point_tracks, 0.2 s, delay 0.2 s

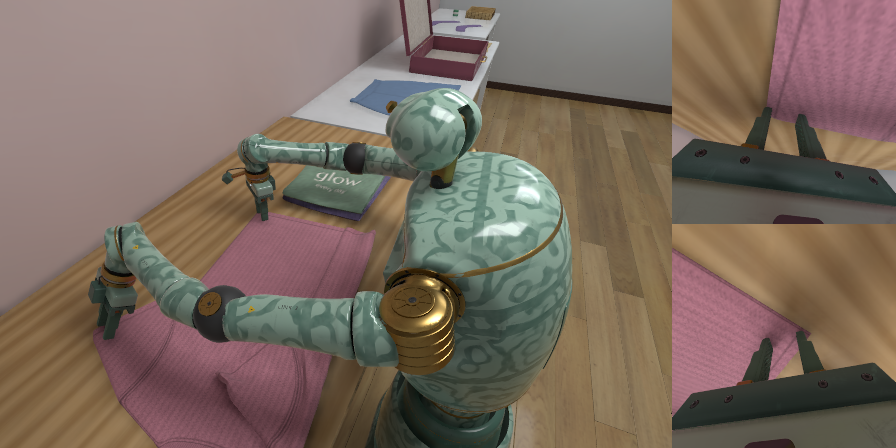R -223 -34 1206, -2 80 60, -46 -54 71, 34. L -495 221 857, -38 88 30, 64 48 -60, 34. Base. Camera 725, 2 -80 -61
0: (257.2, 177.4, 1.134)
1: (264.2, 216.6, 1.187)
2: (258.3, 207.2, 1.225)
10: (117.0, 279.3, 0.822)
11: (109.0, 334.0, 0.841)
12: (101.5, 318.0, 0.874)
base: (0.000, 0.000, 0.000)

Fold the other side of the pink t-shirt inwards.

0: (257.2, 178.1, 1.134)
1: (264.3, 217.1, 1.187)
2: (258.4, 207.8, 1.226)
10: (117.5, 280.3, 0.823)
11: (109.4, 334.9, 0.843)
12: (102.0, 318.9, 0.875)
